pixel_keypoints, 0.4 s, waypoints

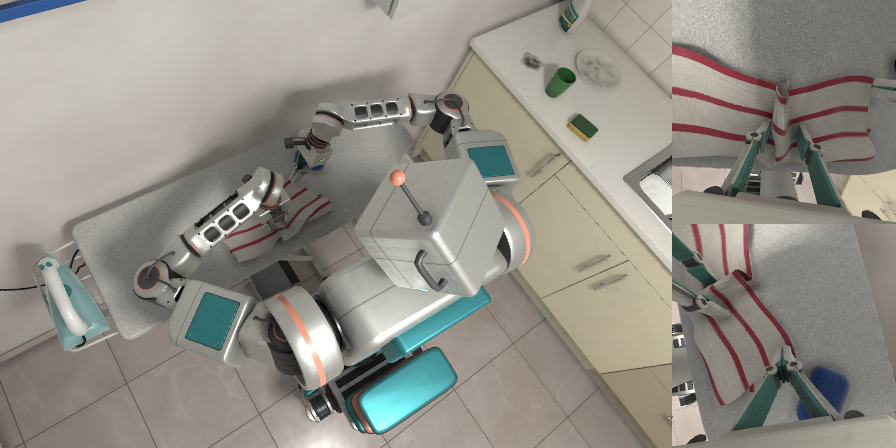R -127 -147 1399, -42 51 75, -51 -81 27, 0. L -183 -9 1344, -4 32 95, 83 -51 20, 43. Camera 2141, 17 -40 -90

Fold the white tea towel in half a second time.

R473393500 L435474503449486504429504503
